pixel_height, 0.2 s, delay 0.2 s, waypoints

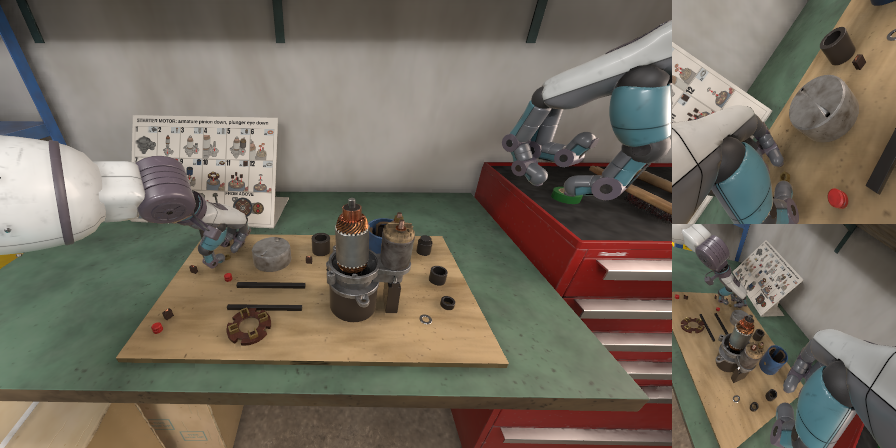R 248 140 309, 0 100 0, -52 0 86, 7, tips 24 39 134, 26 78 136, 9 54 93. L -255 421 551, -21 97 9, -42 0 -91, 11, tips 24 -36 133, 26 -81 135, 9 -54 92. Base. Camera 438, 0 52 86, 100 0 0

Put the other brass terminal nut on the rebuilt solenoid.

R552188297500499500501t500500500i500500500m500500500 L226256013500500499499i500500500m500500500 B500500500
